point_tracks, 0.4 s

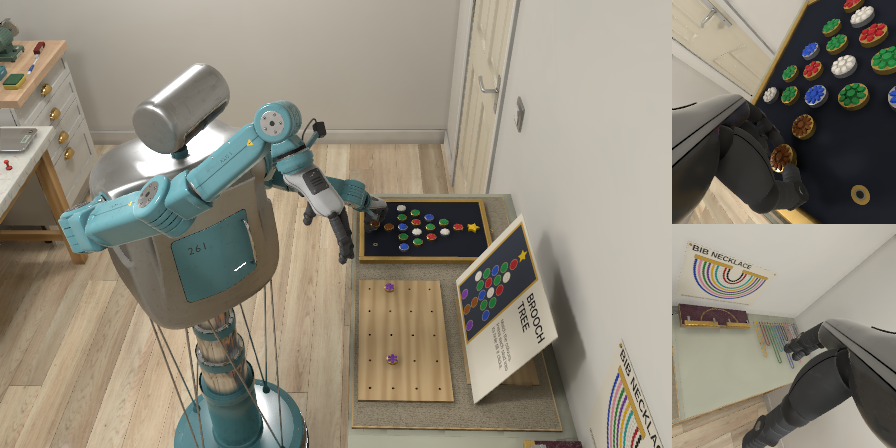R -16 22 1145, 2 75 66, 61 51 -61, 96, tips 15 -12 123, 21 106 124, 4 106 125. L 127 8 2055, 2 76 65, -60 53 -60, 14, tips 17 -26 107, 17 -66 108, 7 -44 67. Base. Camera 1386, -3 -76 -65
0: (323.6, 181.8, 1.067)
1: (306.9, 219.0, 1.181)
2: (346.1, 253.0, 1.110)
3: (0.015, -0.012, 0.123)
4: (0.021, 0.106, 0.124)
5: (0.004, 0.106, 0.125)
10: (375.5, 196.1, 1.977)
11: (371.8, 228.5, 2.045)
12: (377.9, 222.7, 2.065)
13: (0.017, -0.026, 0.107)
14: (0.017, -0.066, 0.108)
15: (0.007, -0.044, 0.067)
base: (0.000, 0.000, 0.000)

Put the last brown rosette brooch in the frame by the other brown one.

0: (323.5, 181.9, 1.067)
1: (306.8, 219.1, 1.181)
2: (346.0, 253.1, 1.110)
10: (375.4, 199.0, 1.984)
11: (372.0, 230.9, 2.053)
12: (377.6, 225.6, 2.072)
13: (0.017, -0.027, 0.106)
14: (0.018, -0.063, 0.106)
15: (0.007, -0.044, 0.066)
